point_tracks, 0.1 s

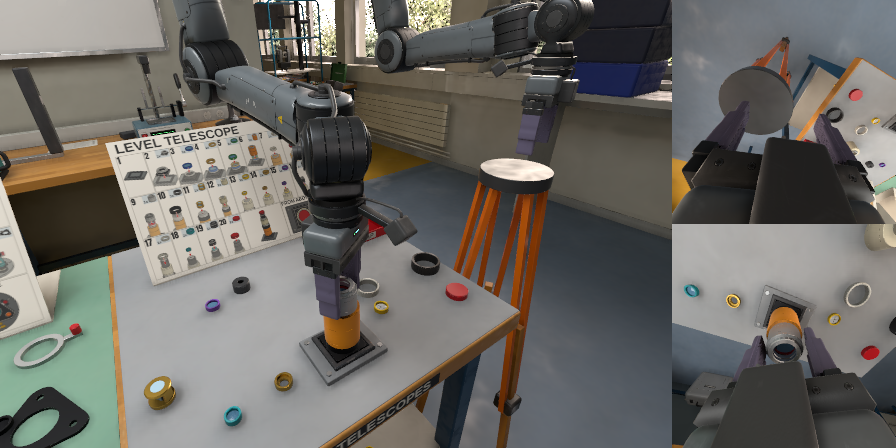R 6 99 479, 3 88 48, 44 -45 78, 56. L 391 -163 667, 4 88 48, -68 38 -63, 94. Base. Camera 1272, -4 -88 -48
0: (336.7, 218.2, 0.422)
1: (327.3, 310.1, 0.450)
2: (350.1, 277.5, 0.509)
10: (548.7, 74.8, 0.609)
11: (523.3, 147.5, 0.631)
12: (541.0, 134.6, 0.703)
base: (0.000, 0.000, 0.000)

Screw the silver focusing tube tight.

0: (335.9, 217.8, 0.422)
1: (339.6, 311.4, 0.446)
2: (339.4, 275.9, 0.512)
10: (548.6, 74.8, 0.609)
11: (523.3, 147.6, 0.631)
12: (540.9, 134.6, 0.703)
